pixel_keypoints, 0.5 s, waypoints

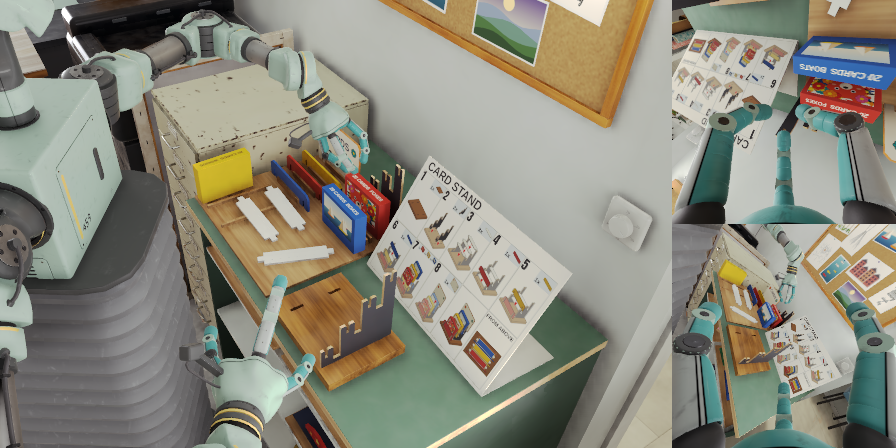R -96 143 839, 10 -55 83, 97 -14 -21, 142, tips 0 -82 147, 71 41 147, -71 41 147. L 38 -134 1368, 50 80 34, -71 16 68, 32, tips 0 24 147, 21 -12 147, -21 -12 146. Base. Camera 1017, 1 -77 -64

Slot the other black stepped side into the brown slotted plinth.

R410756500t500500500m500500500 L503321557517398529539380558t500500500i500500500m500500500 B500500500
